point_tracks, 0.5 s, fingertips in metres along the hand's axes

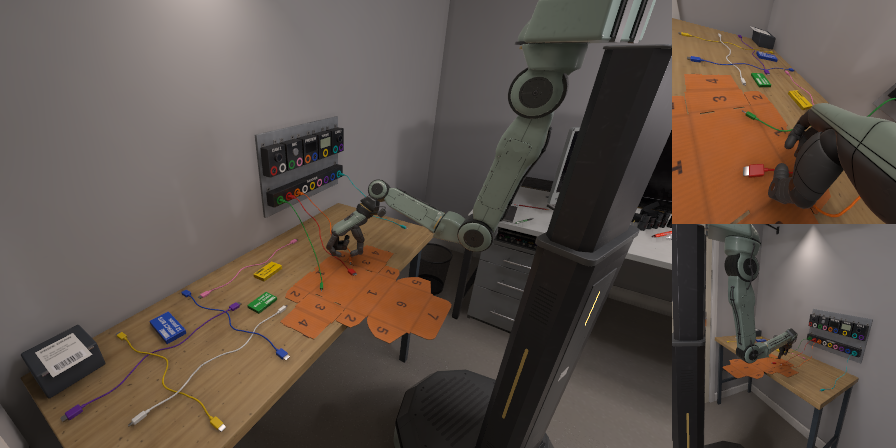R 35 117 1184, 2 97 25, -100 4 -6, 16, tips 22 32 129, 23 81 130, 8 52 89, -14 48 79. Base. Camera 689, 0 -89 -45
0: (344.4, 223.1, 1.154)
1: (350.0, 255.6, 1.185)
2: (339.9, 256.1, 1.183)
3 thumb: (0.022, 0.032, 0.129)
4 index: (0.023, 0.081, 0.130)
5 middle: (0.008, 0.052, 0.089)
6 ring: (-0.014, 0.048, 0.079)
base: (0.000, 0.000, 0.000)

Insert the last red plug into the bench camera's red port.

0: (341.7, 229.0, 1.165)
1: (349.4, 260.1, 1.200)
2: (340.3, 262.3, 1.188)
4 index: (0.023, 0.082, 0.131)
5 middle: (0.008, 0.052, 0.090)
